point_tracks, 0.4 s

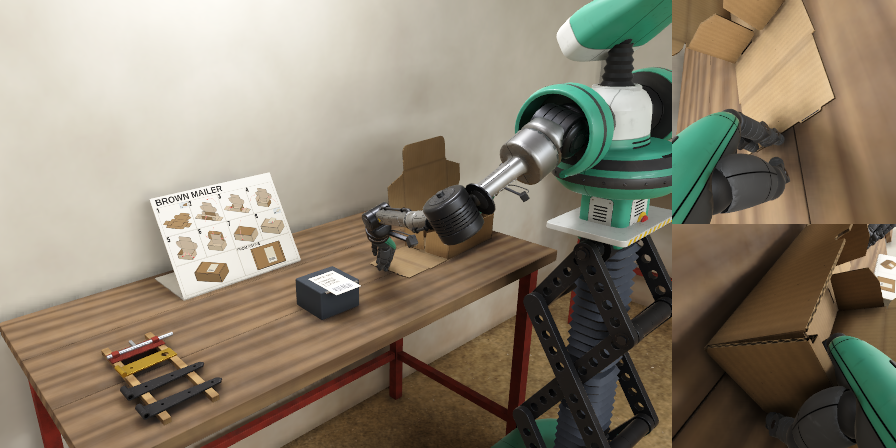R 437 9 1963, -24 71 66, -71 34 -61, 5, tips 15 36 124, 20 56 122, 4 57 124, -12 56 121, -27 57 109. L 114 134 1644, -28 87 40, -49 22 -84, 24, tips 14 -66 112, 19 -101 126, 4 -109 124, -12 -109 120, -28 -106 101. Base. Camera 1559, -3 -94 -34
0: (481.4, 199.1, 1.884)
1: (469.1, 224.4, 1.971)
2: (464.6, 227.0, 1.956)
3: (0.015, 0.036, 0.124)
4: (0.020, 0.056, 0.122)
5: (0.004, 0.057, 0.124)
6: (-0.012, 0.056, 0.121)
7: (-0.027, 0.057, 0.109)
10: (389.7, 233.8, 1.596)
11: (372.4, 273.6, 1.625)
12: (379.4, 268.9, 1.662)
13: (0.014, -0.066, 0.112)
14: (0.019, -0.101, 0.126)
15: (0.004, -0.109, 0.124)
16: (-0.012, -0.109, 0.120)
17: (-0.028, -0.106, 0.101)
base: (0.000, 0.000, 0.000)

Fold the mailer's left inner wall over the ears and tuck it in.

0: (481.4, 203.6, 1.892)
1: (469.4, 229.1, 1.978)
2: (465.9, 231.3, 1.966)
3: (0.016, 0.048, 0.120)
4: (0.021, 0.056, 0.123)
5: (0.005, 0.056, 0.124)
6: (-0.012, 0.055, 0.120)
10: (386.2, 240.0, 1.587)
11: (372.5, 278.4, 1.634)
12: (379.3, 271.1, 1.668)
13: (0.015, -0.068, 0.110)
14: (0.020, -0.106, 0.124)
15: (0.004, -0.110, 0.124)
16: (-0.012, -0.110, 0.120)
17: (-0.028, -0.108, 0.100)
